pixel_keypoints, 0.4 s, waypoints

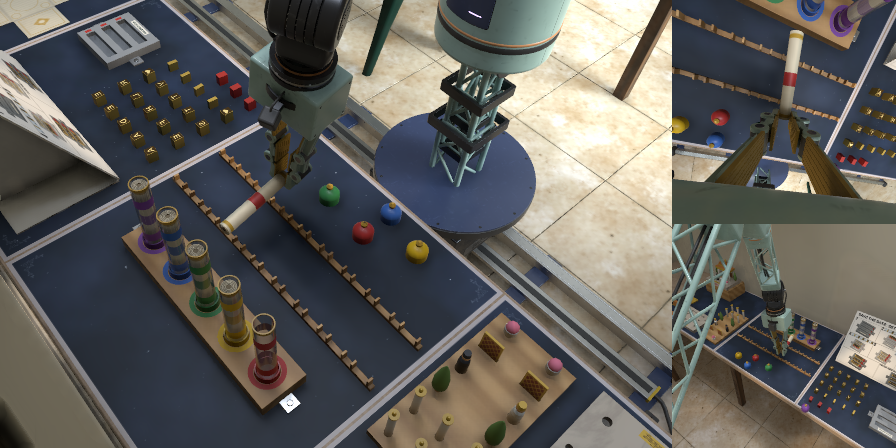R -81 -90 1062, -15 50 85, -77 -60 22, 20. Base. Camera 896, 5 -61 -79

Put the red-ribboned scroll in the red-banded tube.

R479366435453416450436401432 B500500500
